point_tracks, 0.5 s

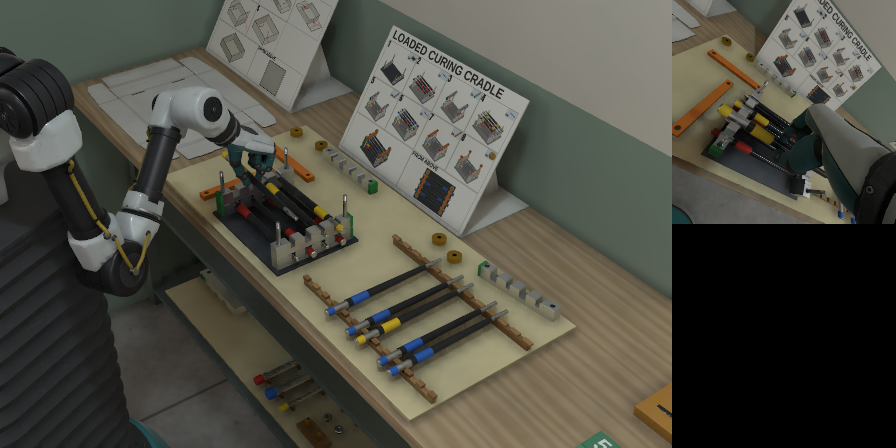R -160 -89 1816, 1 80 59, 81 -35 46, 3, tips 16 34 124, 16 58 125, 7 45 63, -10 43 56, -22 42 51. Base. Camera 1138, 0 -81 -59
0: (247.7, 122.9, 1.745)
1: (246.7, 178.8, 1.811)
2: (256.8, 174.9, 1.821)
3: (0.016, 0.034, 0.124)
4: (0.016, 0.058, 0.125)
5: (0.007, 0.045, 0.063)
6: (-0.010, 0.043, 0.056)
7: (-0.022, 0.042, 0.051)
base: (0.000, 0.000, 0.000)

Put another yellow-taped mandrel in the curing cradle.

0: (249.8, 152.6, 1.783)
1: (248.8, 206.1, 1.850)
2: (257.7, 202.5, 1.859)
3: (0.017, 0.046, 0.120)
4: (0.018, 0.046, 0.121)
6: (-0.010, 0.042, 0.056)
